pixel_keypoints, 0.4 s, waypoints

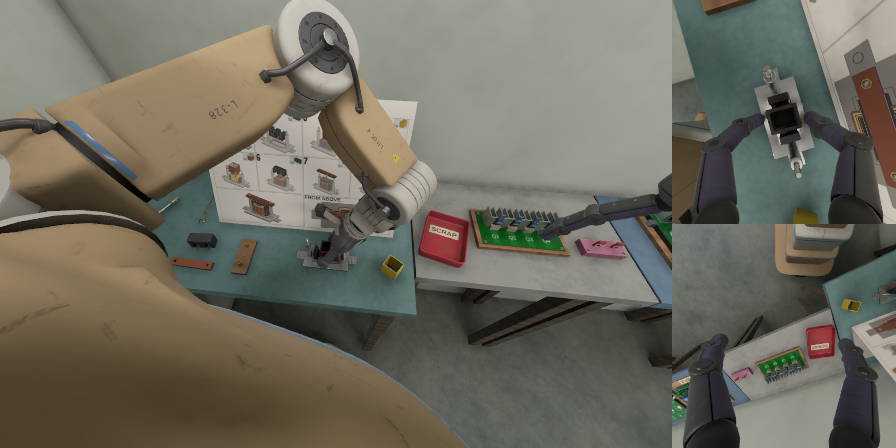R 339 43 300, 0 58 82, -83 -45 32, 126, tips 0 -74 146, 0 74 147. L -22 61 622, -42 38 83, 36 -76 53, 46, tips 0 32 146, 0 -31 146. Base. Head 34 55. Camera 1498, 0 -58 -82

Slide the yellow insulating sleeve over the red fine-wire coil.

R889450501 L514492436496504451484542441t500500500i500498501 B500500500
